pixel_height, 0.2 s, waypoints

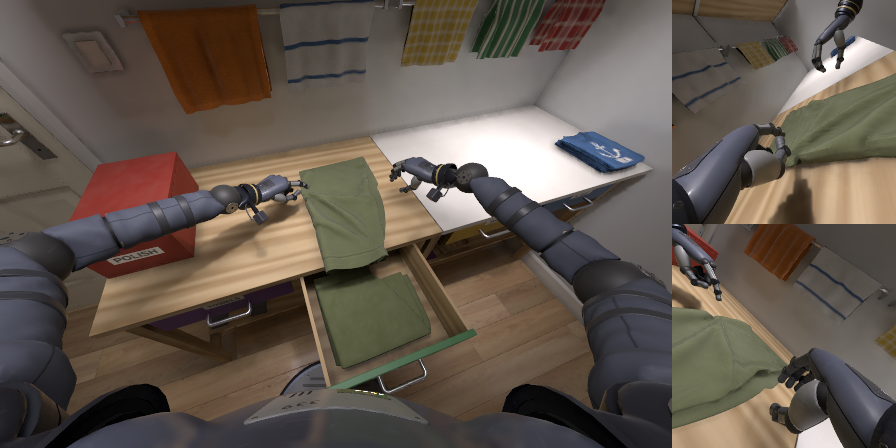R 202 493 550, -27 90 33, -58 -43 69, 30, tips 15 25 124, 21 70 125, 4 70 125, -12 70 122, -28 73 109. L -142 526 509, 30 90 33, -60 44 -67, 0, tips 33 -78 95, 29 -109 121, 5 -40 64, -10 -37 59, -22 -37 55. Base. Head 0 52. Camera 727, 0 79 61, 100 0 0

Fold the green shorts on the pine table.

R399188232502496502504t500496500i500503500m500503500r500503500l500503500 L291202209502497499500t500499500i500500500m500500500r500500501l500500500 B500500500
